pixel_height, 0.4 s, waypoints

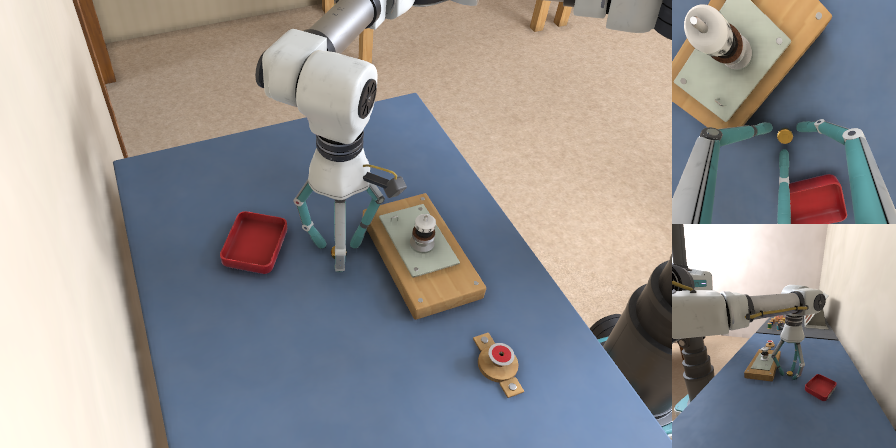R 7 747 618, 0 100 0, -86 0 -52, 43, tips 0 -27 199, 24 14 199, -25 15 199. Camera 759, 0 75 67, 100 0 0

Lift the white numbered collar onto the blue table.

R354218081500500500498t500499500i499499500m502499500
